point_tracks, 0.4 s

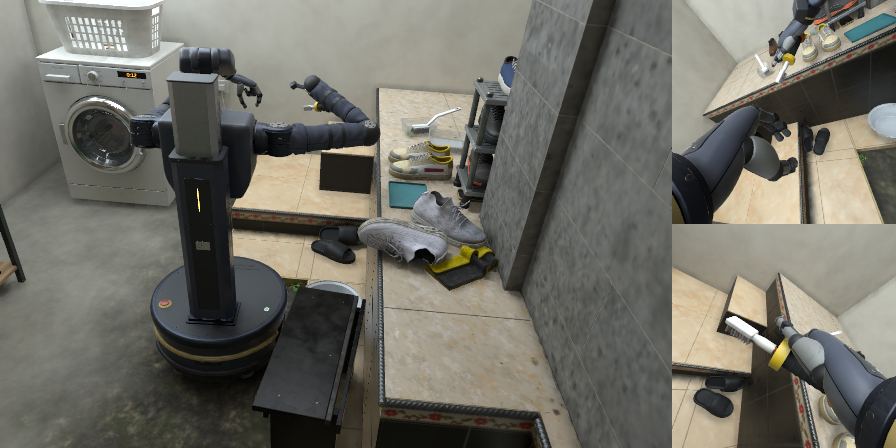R -46 -460 2127, 6 75 66, 44 -61 66, 0, tips 65 96 79, 22 51 88, 5 47 83, -12 45 78, -29 46 70. L -364 -512 2130, 12 89 43, -96 21 -17, 34, tips 15 -22 124, 24 -71 126, 7 -71 125, -10 -40 66, -21 -39 60. Base. Camera 1564, 6 -85 -53
0: (322.3, 89.3, 2.047)
1: (323.2, 116.4, 2.120)
2: (325.4, 114.2, 2.134)
3: (0.065, 0.096, 0.079)
4: (0.022, 0.051, 0.088)
5: (0.005, 0.047, 0.083)
6: (-0.012, 0.045, 0.078)
7: (-0.029, 0.046, 0.070)
10: (244.3, 74.6, 2.078)
11: (243.5, 104.3, 2.126)
12: (256.1, 102.2, 2.135)
13: (0.015, -0.022, 0.124)
14: (0.024, -0.071, 0.126)
15: (0.007, -0.071, 0.125)
16: (-0.010, -0.040, 0.066)
17: (-0.021, -0.039, 0.060)
base: (0.000, 0.000, 0.000)

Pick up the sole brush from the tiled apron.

0: (322.2, 89.2, 2.047)
1: (323.2, 116.3, 2.120)
2: (325.3, 114.1, 2.133)
3: (0.064, 0.095, 0.080)
4: (0.022, 0.050, 0.085)
5: (0.005, 0.047, 0.078)
6: (-0.012, 0.045, 0.074)
7: (-0.029, 0.046, 0.069)
13: (0.015, -0.023, 0.124)
14: (0.023, -0.071, 0.126)
base: (0.018, 0.000, 0.039)
